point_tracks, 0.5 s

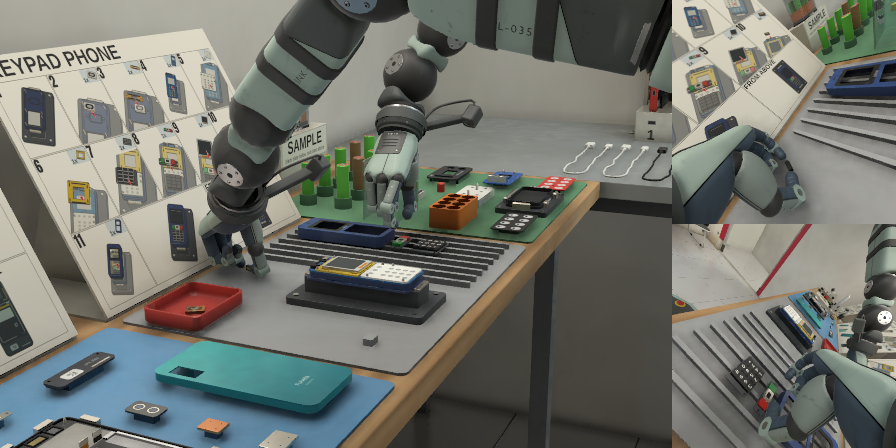R 81 2 1162, 7 97 24, -41 25 -88, 22, tips 13 16 90, 14 64 92, 5 37 62, -8 33 56. L -103 58 1101, 23 87 43, 63 20 -75, 11, tips 14 -23 90, 15 -56 91, 5 -37 63, -8 -34 56. Base. Camera 354, -2 -96 -28
0: (394.0, 129.1, 1.133)
1: (405.3, 220.3, 1.180)
2: (393.4, 228.6, 1.143)
3: (0.013, 0.016, 0.090)
4: (0.014, 0.064, 0.092)
5: (0.005, 0.037, 0.062)
6: (-0.008, 0.033, 0.056)
10: (219.2, 181.2, 1.050)
11: (255.4, 274.8, 1.090)
12: (240.8, 268.6, 1.113)
13: (0.014, -0.023, 0.090)
14: (0.015, -0.056, 0.091)
15: (0.005, -0.037, 0.063)
16: (-0.008, -0.034, 0.056)
base: (0.000, 0.000, 0.000)

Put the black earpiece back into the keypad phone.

0: (393.7, 129.3, 1.133)
1: (405.1, 220.5, 1.180)
2: (393.2, 228.9, 1.143)
3: (0.013, 0.016, 0.091)
4: (0.013, 0.064, 0.092)
5: (0.006, 0.037, 0.062)
10: (219.2, 182.2, 1.051)
11: (253.3, 274.9, 1.093)
12: (242.8, 270.4, 1.110)
13: (0.014, -0.028, 0.090)
14: (0.015, -0.048, 0.091)
15: (0.005, -0.037, 0.062)
16: (-0.008, -0.033, 0.055)
